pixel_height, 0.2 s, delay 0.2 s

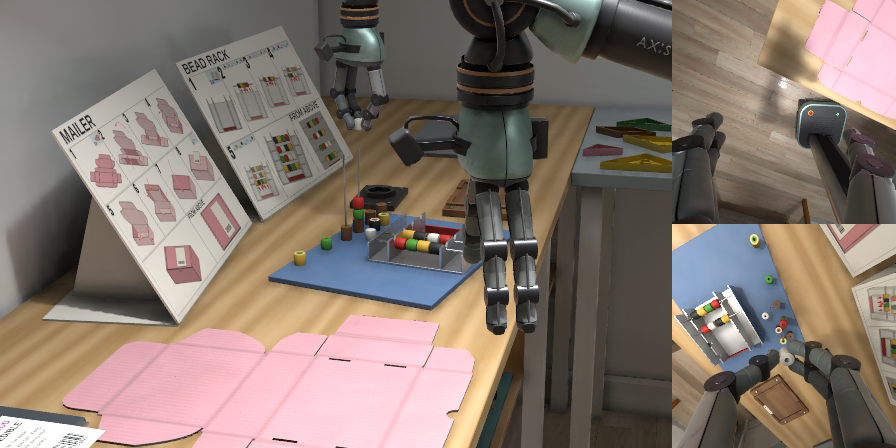R 30 406 1721, 0 100 0, -66 0 75, 7, tips 0 -12 145, 12 12 147, -12 12 147. L 120 338 856, 0 100 0, -8 0 100, 126, tips 0 75 145, 12 -74 147, -12 -74 147. Base. Camera 599, -1 32 95, 100 2 0

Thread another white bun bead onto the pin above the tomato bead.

R360125183502499500493t500508496i500494498m500492497 L491277262 B500500500
